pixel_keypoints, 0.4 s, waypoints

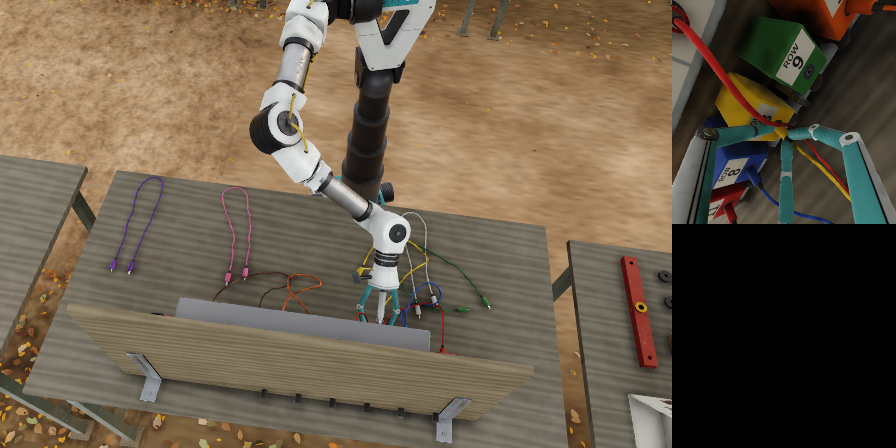R 100 295 1376, -12 97 22, 4 -22 98, 16, tips 0 -20 199, 7 9 197, -9 9 197. Base. Camera 1426, 5 -53 -85

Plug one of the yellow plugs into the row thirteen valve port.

R544600510538669512537662506t500500500i483489493m519489492 B500501500
